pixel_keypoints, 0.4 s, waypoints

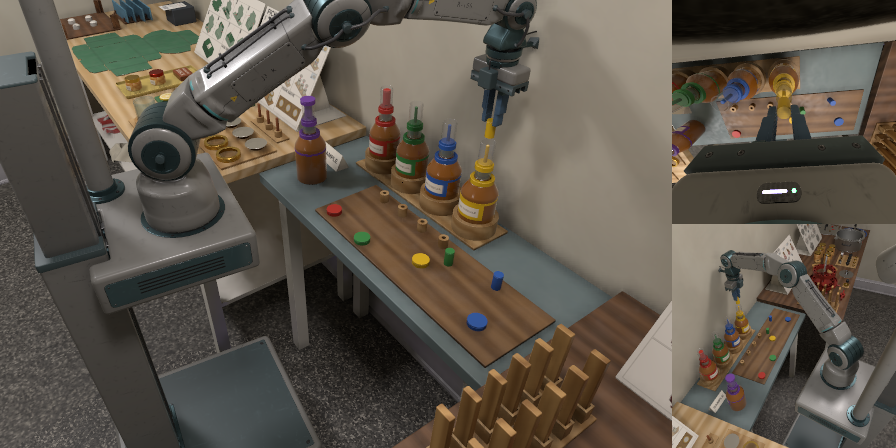R 332 -226 1116, 2 79 61, 55 50 -67, 20. Base. Camera 816, -2 -79 -61

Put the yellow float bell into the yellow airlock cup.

R663263504650342498657347510 B500500500
